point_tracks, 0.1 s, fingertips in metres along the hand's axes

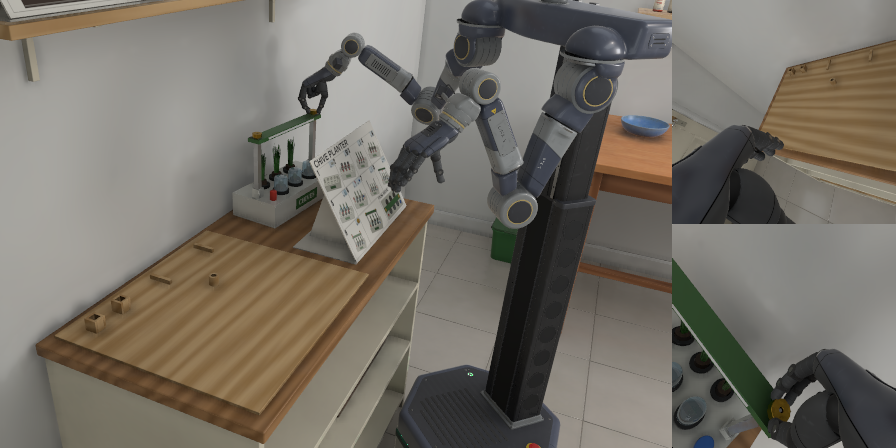R -73 -367 1980, -5 89 44, -98 -13 14, 18, tips 14 30 124, 25 61 125, 6 64 125, -10 42 56, -22 42 51. L 177 -94 1352, -5 89 45, 93 -12 34, 96, tips 15 12 123, 21 -106 124, 4 -106 125, -13 -107 122, -28 -104 102. Base. Camera 835, 5 -89 -45
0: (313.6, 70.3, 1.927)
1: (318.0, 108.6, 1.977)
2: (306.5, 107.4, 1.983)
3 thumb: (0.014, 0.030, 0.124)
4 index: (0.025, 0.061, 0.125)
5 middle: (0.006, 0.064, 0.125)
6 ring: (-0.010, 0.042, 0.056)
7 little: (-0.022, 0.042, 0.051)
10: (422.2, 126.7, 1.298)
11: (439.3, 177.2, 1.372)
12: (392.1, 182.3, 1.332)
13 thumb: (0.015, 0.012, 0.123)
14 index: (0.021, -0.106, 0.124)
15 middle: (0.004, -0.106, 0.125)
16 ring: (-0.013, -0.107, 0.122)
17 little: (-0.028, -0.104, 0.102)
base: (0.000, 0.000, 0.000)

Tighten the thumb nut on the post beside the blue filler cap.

0: (313.6, 70.4, 1.927)
1: (315.7, 108.5, 1.978)
2: (308.9, 107.7, 1.982)
3 thumb: (0.018, 0.059, 0.112)
4 index: (0.022, 0.047, 0.120)
5 middle: (0.005, 0.050, 0.119)
10: (422.3, 126.8, 1.298)
11: (439.3, 177.2, 1.371)
12: (392.2, 182.4, 1.332)
base: (0.000, 0.000, 0.001)
